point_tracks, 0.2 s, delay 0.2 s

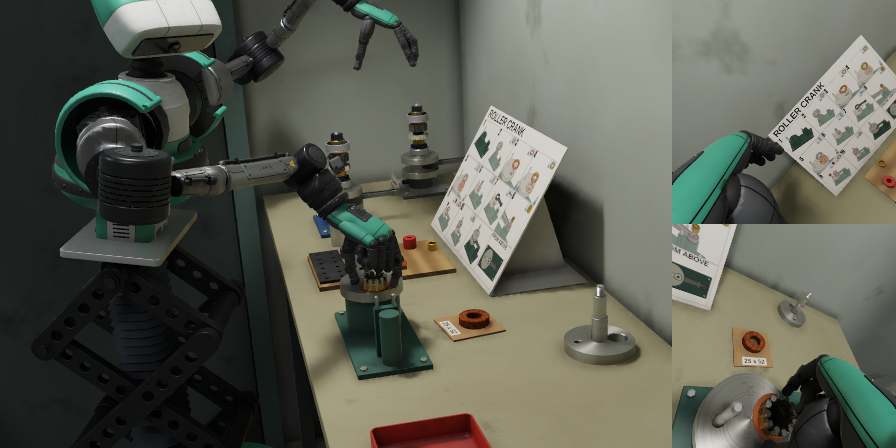R 64 90 1442, 8 94 32, 93 5 -36, 34, tips 15 13 124, 14 80 126, 6 44 72, -10 41 62, -22 39 56. L 105 -344 1847, 9 95 31, -99 5 13, 96, tips 15 12 123, 21 -106 124, 4 -106 125, -13 -107 122, -28 -104 102. Base. Camera 660, -8 -94 -32
0: (368.7, 208.8, 1.403)
1: (358.1, 276.0, 1.451)
2: (389.0, 278.3, 1.432)
3: (0.015, 0.013, 0.124)
4: (0.014, 0.080, 0.126)
5: (0.006, 0.044, 0.072)
6: (-0.010, 0.041, 0.062)
7: (-0.022, 0.039, 0.056)
10: (380.1, 4.1, 1.809)
11: (357.1, 63.6, 1.854)
12: (411.3, 59.7, 1.839)
13: (0.015, 0.012, 0.123)
14: (0.021, -0.106, 0.124)
15: (0.004, -0.106, 0.125)
16: (-0.013, -0.107, 0.122)
17: (-0.028, -0.104, 0.102)
base: (0.000, 0.000, 0.000)

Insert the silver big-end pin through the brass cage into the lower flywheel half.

0: (368.4, 204.1, 1.400)
1: (357.8, 271.5, 1.449)
2: (388.7, 273.7, 1.429)
4: (0.014, 0.081, 0.126)
5: (0.006, 0.044, 0.074)
6: (-0.010, 0.041, 0.065)
7: (-0.021, 0.039, 0.058)
10: (380.1, 4.1, 1.810)
11: (357.1, 63.6, 1.855)
12: (411.3, 59.7, 1.839)
